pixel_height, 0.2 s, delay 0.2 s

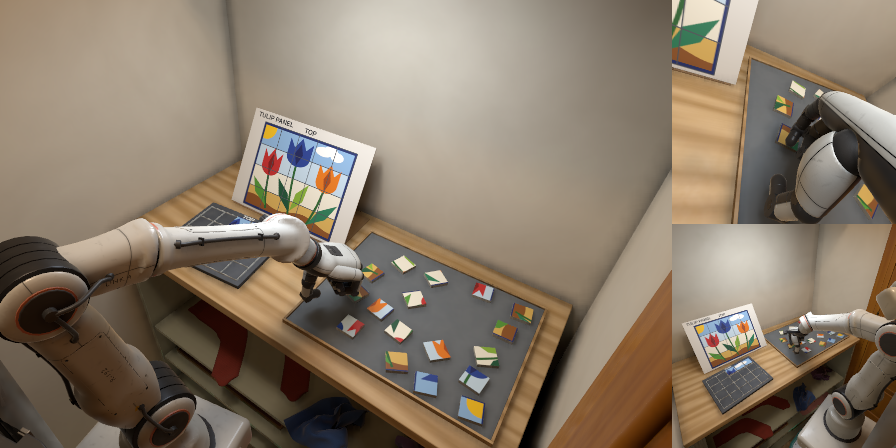R 13 809 750, -4 100 6, 85 0 52, 30, tips 23 31 157, 23 102 158, 9 62 106, -14 57 94, -31 56 85. Base. Camera 858, 2 62 78, 100 -4 0

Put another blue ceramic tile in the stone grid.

R344304050501484499500t500500500i499500500m500500500r500500500l500500500 B500500500
